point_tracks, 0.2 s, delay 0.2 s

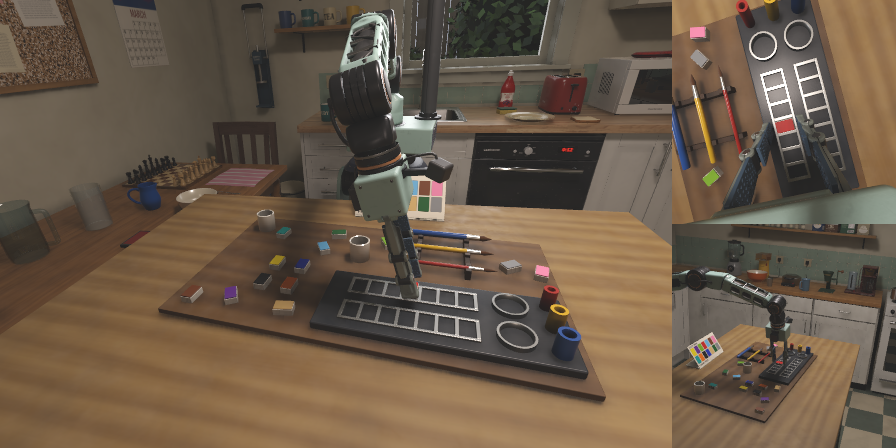R 116 81 542, 30 88 36, -29 45 -85, 42. Base. Camera 383, -4 -89 -45
0: (390.3, 205.7, 0.498)
1: (410.8, 263.4, 0.568)
2: (406.6, 285.9, 0.515)
base: (0.000, 0.000, 0.000)

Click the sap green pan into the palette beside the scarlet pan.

0: (383.3, 167.7, 0.532)
1: (399.3, 225.4, 0.608)
2: (400.7, 243.1, 0.553)
